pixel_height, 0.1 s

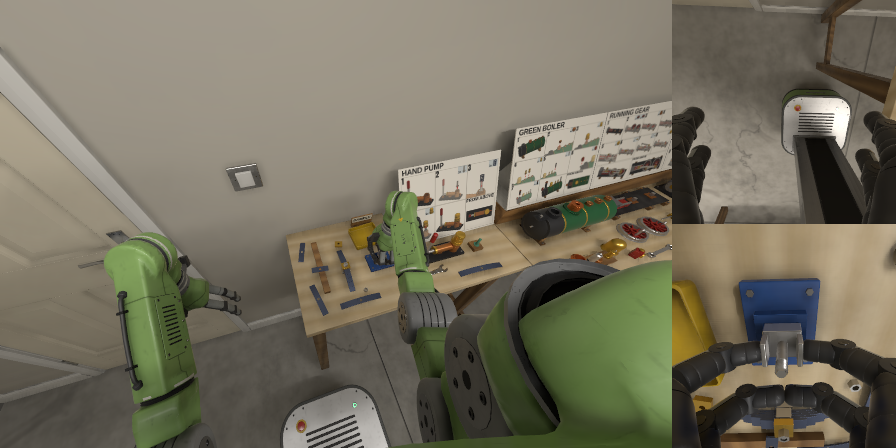R 145 734 456, -15 99 -5, 29 0 -96, 23, tips 18 -20 131, 18 19 131, -18 7 127, -18 -7 127. L -322 600 210, 0 100 0, 95 0 30, 126, tips 18 74 147, 18 -74 147, -18 -74 147, -18 74 147. Base. Camera 778, 0 77 64, 100 0 0

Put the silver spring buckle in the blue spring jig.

R376256045500500500485t500508496i500486493m500499499r500501499 B500500500
